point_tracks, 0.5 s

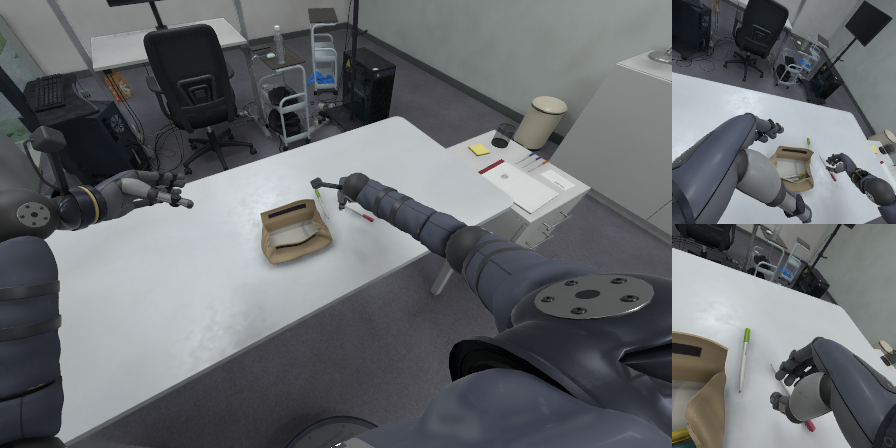R 18 -67 931, -14 56 81, 6 -82 57, 16, tips 15 31 124, 21 62 125, 4 62 125, -13 63 121, -28 64 109. L -295 -64 553, 80 4 60, 51 48 -72, 96, tips 15 12 123, 21 -106 124, 4 -106 125, -13 -107 122, -28 -104 102. Camera 747, 0 -64 -76
0: (346.9, 176.2, 0.833)
1: (340.3, 206.5, 0.920)
2: (340.8, 197.9, 0.941)
3: (0.015, 0.031, 0.124)
4: (0.021, 0.062, 0.125)
5: (0.004, 0.062, 0.125)
6: (-0.013, 0.063, 0.121)
7: (-0.028, 0.064, 0.109)
10: (100.2, 181.8, 0.482)
11: (185.1, 202.5, 0.512)
12: (177.3, 178.4, 0.595)
13: (0.015, 0.012, 0.123)
14: (0.021, -0.106, 0.124)
15: (0.004, -0.106, 0.125)
16: (-0.013, -0.107, 0.122)
17: (-0.028, -0.104, 0.102)

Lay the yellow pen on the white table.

0: (332.7, 168.8, 0.804)
1: (323.7, 204.6, 0.874)
2: (321.2, 196.7, 0.897)
3: (0.015, 0.032, 0.124)
5: (0.004, 0.063, 0.126)
6: (-0.013, 0.062, 0.121)
7: (-0.027, 0.064, 0.109)
10: (100.1, 181.8, 0.482)
11: (185.1, 202.5, 0.512)
12: (177.2, 178.5, 0.595)
